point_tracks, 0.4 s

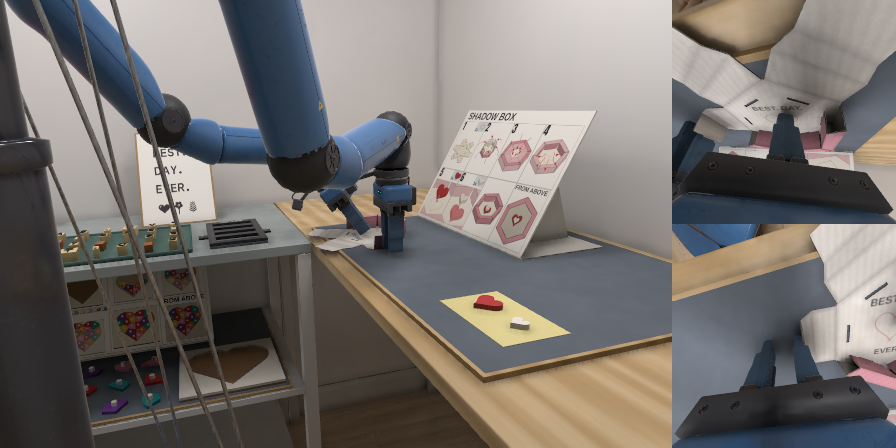R 114 39 1016, 4 97 23, -23 -22 95, 27. L 61 7 1156, 61 78 12, 13 -24 96, 0. Base. Camera 307, -4 -97 -23
0: (390.7, 183.5, 0.987)
1: (395.6, 245.7, 0.993)
2: (387.8, 239.6, 1.038)
10: (329.7, 184.6, 1.142)
11: (362.0, 225.1, 1.165)
12: (361.3, 227.3, 1.146)
base: (0.000, 0.000, 0.000)

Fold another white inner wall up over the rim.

0: (388.2, 168.2, 0.997)
1: (393.1, 229.8, 1.003)
2: (385.4, 224.5, 1.048)
10: (329.9, 187.5, 1.143)
11: (361.8, 228.2, 1.167)
12: (361.1, 230.4, 1.147)
